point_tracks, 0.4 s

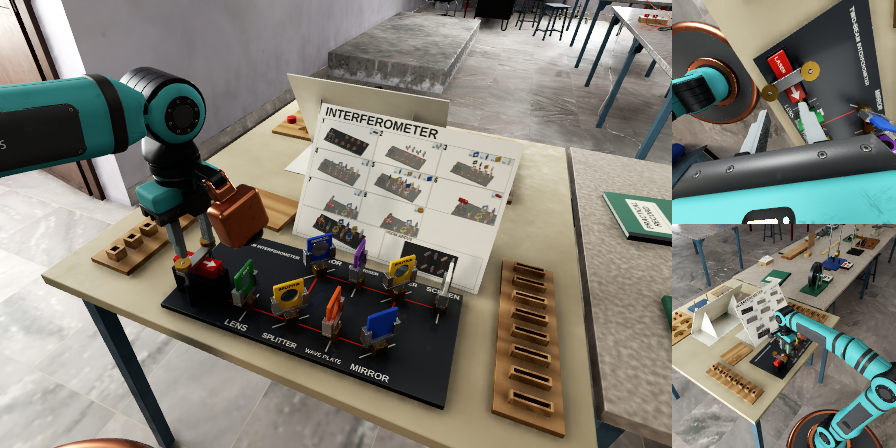R -229 28 636, -4 79 61, 60 -47 65, 40. Base. Camera 580, 3 -79 -61
0: (177.8, 176.2, 0.563)
1: (177.1, 250.1, 0.616)
2: (208.3, 231.7, 0.655)
base: (0.000, 0.000, 0.000)

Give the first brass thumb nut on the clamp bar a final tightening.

0: (185.8, 174.0, 0.571)
1: (195.4, 250.0, 0.620)
2: (205.7, 226.5, 0.668)
